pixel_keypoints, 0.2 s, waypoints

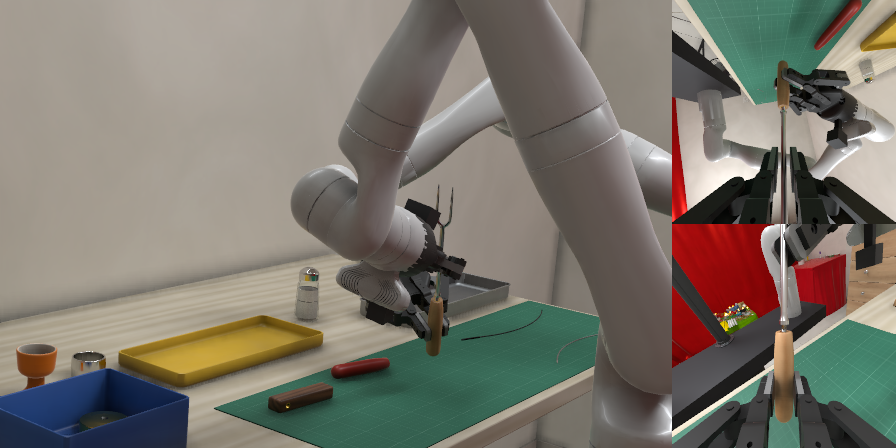R 127 134 1525, 39 57 -72, -92 24 -31, 18. L 123 46 1417, 39 18 90, -83 -35 43, 13. Camera 501, 7 -98 -18

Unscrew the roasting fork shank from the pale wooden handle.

R554566500598642498585647502 L553520506583542502604559500
